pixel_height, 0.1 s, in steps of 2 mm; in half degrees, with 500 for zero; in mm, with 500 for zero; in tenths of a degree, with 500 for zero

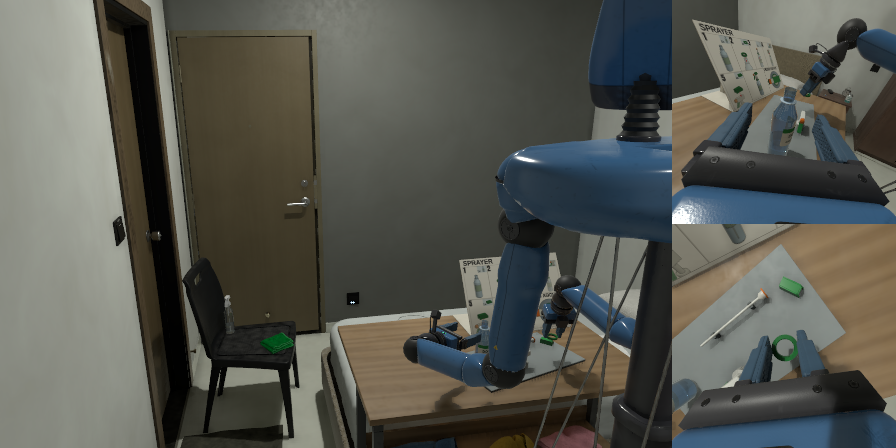R 733 831 1520, 2 93 37, 100 0 -5, 36. L 402 764 1411, 81 7 58, 58 0 -82, 85. Base. Camera 1735, -1 27 96, 100 2 0

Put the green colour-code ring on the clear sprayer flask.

R543322474499491500497 L464331485 B500500500
